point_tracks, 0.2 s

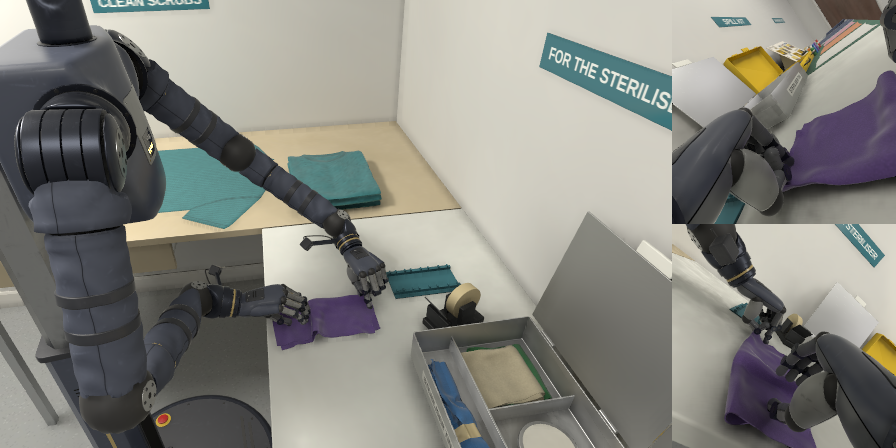R -93 208 1007, 58 62 53, 80 -56 -22, 29, tips 15 25 124, 21 69 125, 4 70 126, -12 70 122, -28 72 109. L 79 188 1060, 25 96 9, -39 1 92, 0, tips 21 -44 80, 17 -50 125, 6 -44 74, -10 -40 66, -22 -39 60. Base. Camera 1611, -1 -83 -56
0: (258.5, 286.1, 0.944)
1: (285.5, 320.5, 1.013)
2: (302.5, 309.2, 1.002)
3: (0.015, 0.025, 0.124)
4: (0.021, 0.069, 0.125)
5: (0.004, 0.070, 0.126)
6: (-0.012, 0.070, 0.122)
7: (-0.028, 0.072, 0.109)
10: (355.9, 253.8, 1.049)
11: (366.2, 301.4, 1.069)
12: (370.0, 302.7, 1.051)
13: (0.021, -0.044, 0.080)
14: (0.017, -0.050, 0.125)
15: (0.006, -0.044, 0.074)
16: (-0.010, -0.040, 0.066)
17: (-0.022, -0.039, 0.060)
base: (0.000, 0.000, 0.000)

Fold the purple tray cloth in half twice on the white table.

0: (258.0, 287.0, 0.944)
1: (283.9, 322.1, 1.014)
2: (303.0, 309.5, 1.002)
3: (0.014, 0.019, 0.125)
7: (-0.028, 0.071, 0.109)
10: (355.9, 254.0, 1.049)
11: (366.2, 301.6, 1.070)
12: (370.1, 302.9, 1.051)
14: (0.016, -0.054, 0.126)
